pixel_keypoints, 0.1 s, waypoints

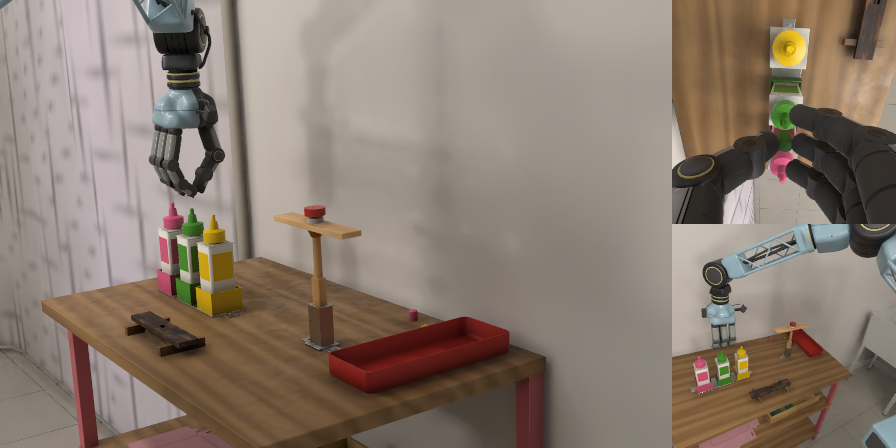R -270 -77 1816, 3 97 25, -83 16 -53, 11, tips 0 -17 176, 30 13 177, 0 17 179, -30 13 177. Camera 516, -5 -98 -21

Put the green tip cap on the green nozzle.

R352345503359440499351441502t500503499i500500500m500494498r500500500
